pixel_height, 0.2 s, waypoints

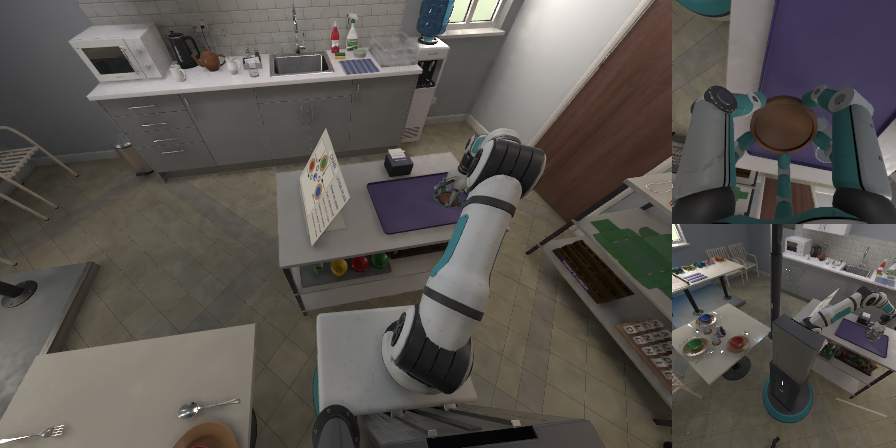R 483 713 653, 0 100 0, 44 0 90, 78, tips 0 -46 147, 44 -15 147, 28 38 147, -28 38 146, -45 -14 146. Base. Head -5 54. Camera 947, 0 81 58, 100 0 0

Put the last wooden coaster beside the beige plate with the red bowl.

R448196236500500500485t500505499i494502499m494494498r505493499l506502499 B477518506
